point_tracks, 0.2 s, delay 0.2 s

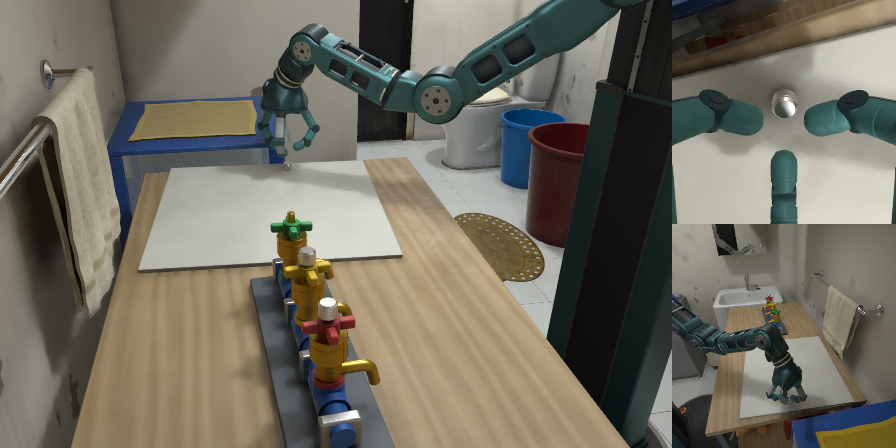R -105 -152 1285, 0 89 46, 80 28 -53, 31, tips 0 -24 137, 20 12 136, -21 12 137. Base. Camera 504, 0 -89 -46
0: (283.5, 95.7, 1.230)
1: (276.5, 148.8, 1.299)
2: (294.6, 154.0, 1.272)
3: (0.000, -0.024, 0.137)
4: (0.020, 0.012, 0.136)
5: (-0.021, 0.012, 0.137)
base: (0.000, 0.000, 0.000)

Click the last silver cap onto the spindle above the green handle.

0: (284.3, 112.6, 1.246)
1: (279.1, 164.7, 1.312)
2: (293.3, 169.1, 1.290)
3: (0.000, -0.019, 0.137)
4: (0.016, 0.010, 0.137)
5: (-0.016, 0.009, 0.137)
